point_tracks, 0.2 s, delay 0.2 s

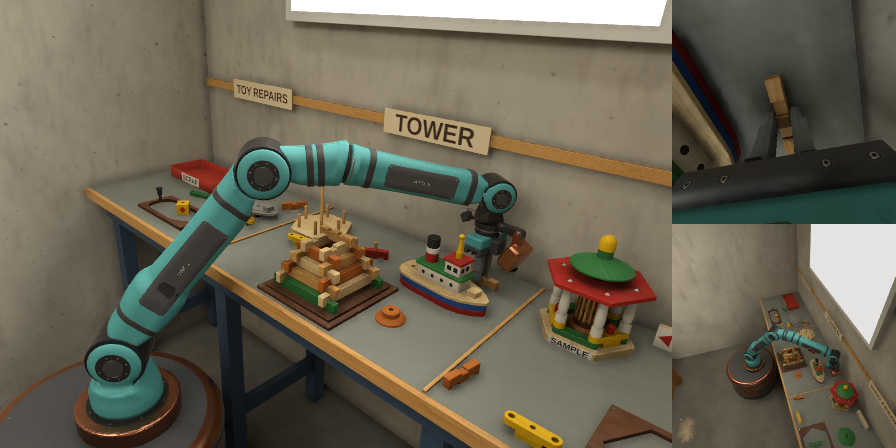R 372 132 1275, -3 92 39, 78 -22 58, 18. Base. Camera 636, 4 -92 -40
0: (486.6, 231.5, 1.228)
1: (475.0, 276.2, 1.264)
2: (484.0, 272.0, 1.286)
base: (0.000, 0.000, 0.000)

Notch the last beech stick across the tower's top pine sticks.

0: (486.8, 229.0, 1.224)
1: (477.3, 272.9, 1.265)
2: (482.1, 270.7, 1.277)
